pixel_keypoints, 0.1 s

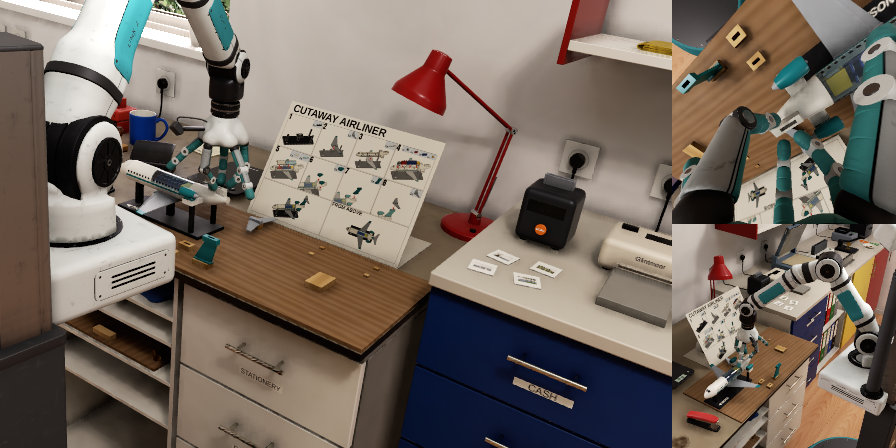R -249 -91 1481, -13 91 39, 54 -26 80, 25, tips 0 -20 147, 111 -36 130, 12 17 147, -12 17 147, -111 -36 130. Base. Camera 661, 13 -91 -39

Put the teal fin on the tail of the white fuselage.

R388350489378433492390428489t500500500i500500500m500500500r499501499l500500500 B500500500
